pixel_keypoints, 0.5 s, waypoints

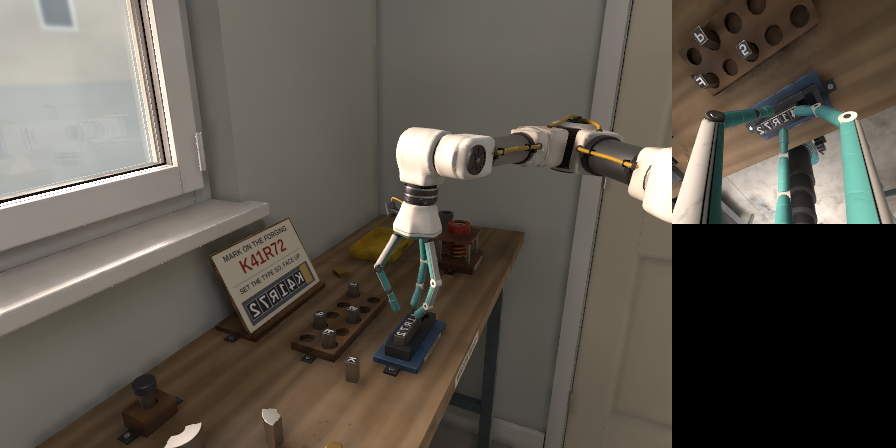R 138 155 842, -4 96 29, 100 4 1, 34, tips 0 -24 199, 20 12 199, -21 12 199. Base. Camera 499, -4 -95 -32

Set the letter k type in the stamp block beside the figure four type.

R515579374503678380531672388t500500500i500500500m500500500 B500500500
